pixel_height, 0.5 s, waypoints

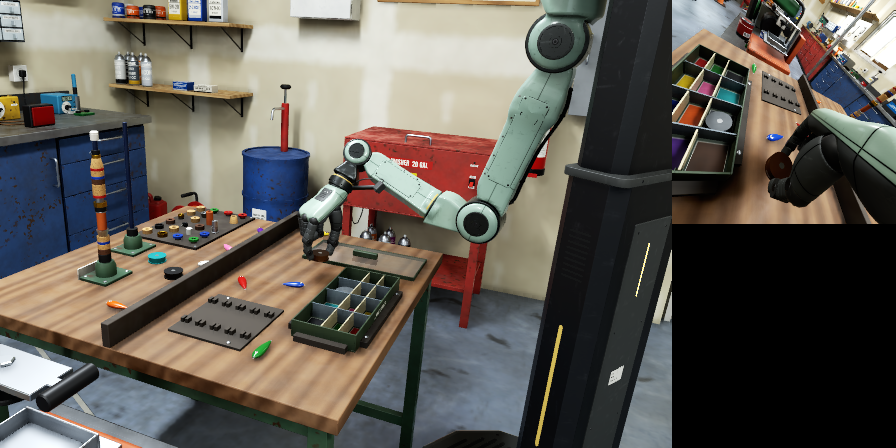R -14 496 1264, -1 100 1, -77 0 -64, 24, tips 19 26 149, 20 86 150, 8 53 76, -13 51 67. Base. Camera 562, 2 32 95, 100 -5 0

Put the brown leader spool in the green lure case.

R353262066499509499485t501510498i501491498m500500500r500500500
